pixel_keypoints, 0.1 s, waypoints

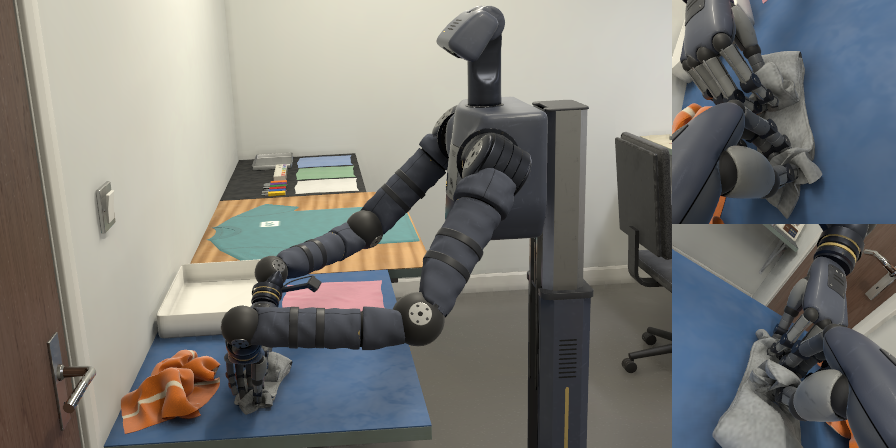R -147 295 1677, 1 100 -6, -20 -5 -98, 2, tips 16 49 122, 21 66 126, 4 66 125, -12 61 121, -28 63 109. L -153 337 1588, 5 96 28, 12 27 -95, 2, tips 15 -43 124, 21 -62 126, 4 -60 126, -13 -54 121, -28 -56 109. Base. Camera 748, -6 -96 -26

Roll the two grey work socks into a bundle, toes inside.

R428627501429713499427715503t500511495i500490497m500497499r500501500l500500500 L416674501422761502422755499t502484493i499510497m500506498r500500500l500501500 B500500500
